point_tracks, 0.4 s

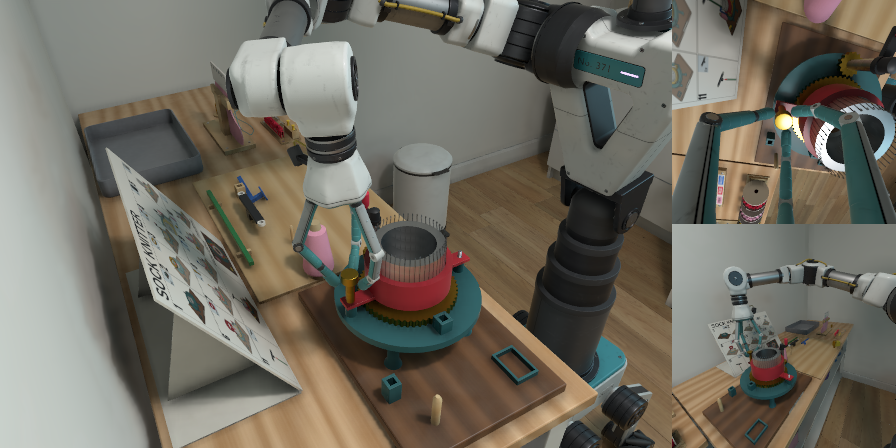R 20 74 735, 12 79 60, 97 -21 8, 29, tips 0 -21 199, 19 7 200, -17 14 200. Base. Camera 648, -5 -81 -58
0: (339.4, 206.8, 0.662)
1: (332.3, 278.6, 0.732)
2: (365.9, 271.1, 0.737)
3: (0.000, -0.021, 0.199)
4: (0.019, 0.007, 0.200)
5: (-0.017, 0.014, 0.200)
base: (0.000, 0.000, 0.000)

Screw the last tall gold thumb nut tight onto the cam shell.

0: (338.9, 203.1, 0.659)
1: (328.9, 276.3, 0.729)
2: (368.4, 267.4, 0.733)
3: (0.000, -0.025, 0.199)
4: (0.023, 0.013, 0.200)
5: (-0.022, 0.013, 0.200)
